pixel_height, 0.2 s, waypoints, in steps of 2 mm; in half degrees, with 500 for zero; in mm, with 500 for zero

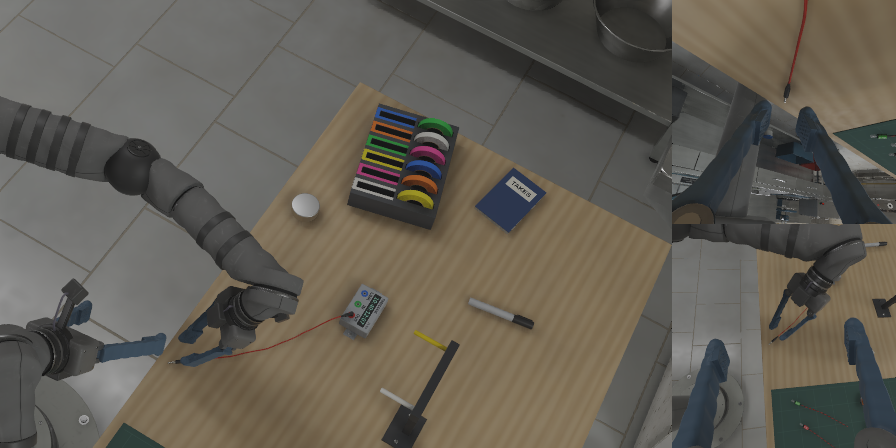R -157 1416 635, 49 69 54, 85 -25 -46, 124. L -60 1699 729, -56 83 -9, 16 0 -99, 28. Camera 2615, 10 86 51, 99 -12 0

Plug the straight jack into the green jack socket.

R120327599500500500500 L190348458500500499500
